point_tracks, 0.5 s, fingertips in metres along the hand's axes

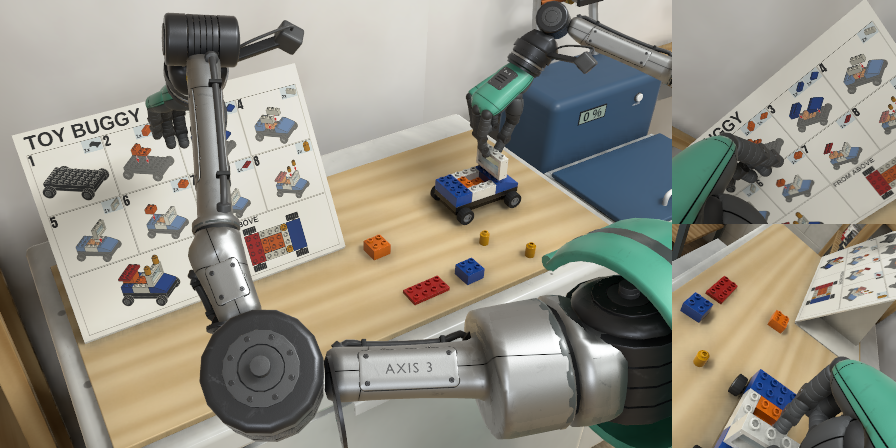R 262 -127 1208, 3 79 61, -89 30 -34, 2, tips 15 36 124, 16 60 125, 6 45 63, -10 43 56, -22 41 51. L -159 -82 893, 3 79 61, 47 53 -71, 96, tips 15 12 123, 21 -106 124, 4 -106 125, -13 -107 122, -28 -104 102. Base. Camera 759, -3 -79 -61
0: (499.5, 81.9, 1.136)
1: (497.0, 145.7, 1.212)
2: (486.5, 149.1, 1.205)
3 thumb: (0.015, 0.036, 0.124)
4 index: (0.016, 0.060, 0.125)
5 middle: (0.006, 0.045, 0.063)
6 ring: (-0.010, 0.043, 0.056)
7 little: (-0.022, 0.041, 0.051)
10: (191.2, 67.1, 0.819)
11: (222.8, 179.5, 0.852)
12: (190.7, 136.0, 0.934)
13 thumb: (0.015, 0.012, 0.123)
14 index: (0.021, -0.106, 0.124)
15 middle: (0.004, -0.106, 0.125)
16 ring: (-0.013, -0.107, 0.122)
17 little: (-0.028, -0.104, 0.102)
base: (0.000, 0.000, 0.000)

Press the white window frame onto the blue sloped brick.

0: (500.2, 82.3, 1.141)
1: (495.6, 147.3, 1.215)
2: (485.8, 149.9, 1.208)
3 thumb: (0.019, 0.065, 0.109)
4 index: (0.022, 0.030, 0.110)
7 little: (-0.021, 0.041, 0.051)
10: (191.2, 67.1, 0.820)
11: (222.7, 179.5, 0.852)
12: (190.7, 136.0, 0.934)
